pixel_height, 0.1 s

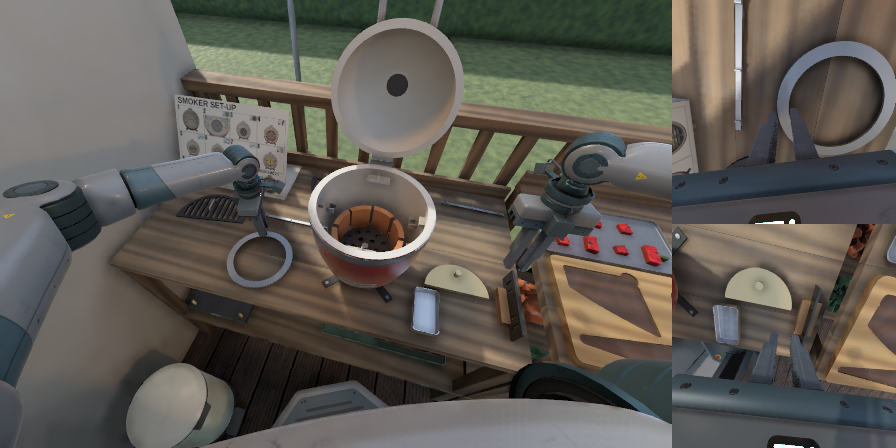R 406 532 301, -4 98 -20, 98 0 -21, 20. L -230 674 506, -1 100 0, 1 0 -100, 20. Base. Head -9 52. Camera 717, 0 79 61, 100 0 0

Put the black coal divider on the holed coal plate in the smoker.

R521280129499505500500 L262228043500500500500 B500500500 E501500
